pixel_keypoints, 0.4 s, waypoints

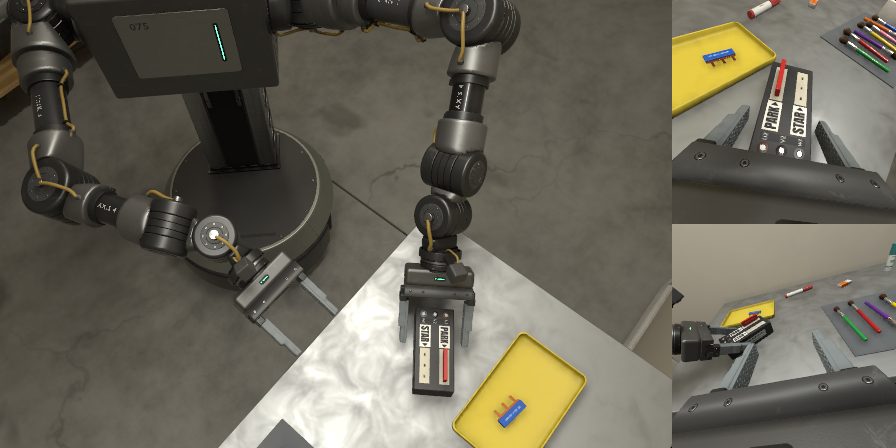R -37 165 953, 73 68 -6, -66 68 -33, 76. L 165 190 1021, -5 98 17, -100 -6 7, 92. Camera 1026, -3 -46 -89

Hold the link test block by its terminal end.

R421576500495620500455687500 L601570505563668504628675504
